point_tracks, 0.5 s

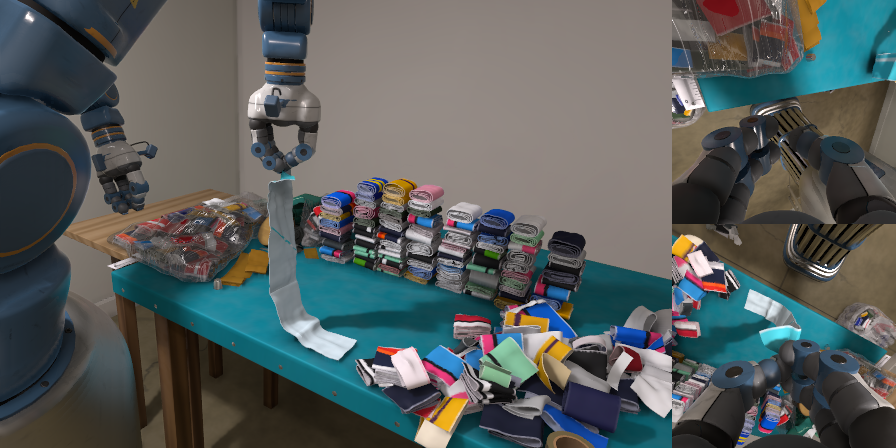R -80 -98 741, -5 94 33, -98 -10 14, 0, tips 0 -5 110, 16 5 112, -17 7 113. L -406 -46 952, 31 95 10, 77 -19 -60, 8, tips 0 16 116, 15 -14 117, -15 -14 117. Camera 1231, 5 -94 -33
0: (284.3, 79.1, 0.701)
1: (289.4, 160.4, 0.740)
2: (276.9, 159.3, 0.742)
3: (0.000, -0.005, 0.110)
4: (0.016, 0.005, 0.112)
5: (-0.017, 0.007, 0.113)
10: (110.0, 141.7, 0.940)
11: (134.8, 198.3, 0.944)
12: (127.6, 201.4, 0.960)
13: (0.000, 0.016, 0.116)
14: (0.015, -0.014, 0.117)
15: (-0.015, -0.014, 0.117)

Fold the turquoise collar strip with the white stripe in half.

0: (244.0, 119.8, 0.774)
1: (249.9, 192.0, 0.812)
2: (239.5, 190.3, 0.817)
3: (0.000, 0.000, 0.105)
4: (0.015, 0.001, 0.109)
5: (-0.015, 0.000, 0.108)
10: (110.0, 141.7, 0.940)
11: (134.9, 198.3, 0.943)
12: (127.5, 201.4, 0.960)
14: (0.015, -0.015, 0.117)
15: (-0.015, -0.015, 0.117)
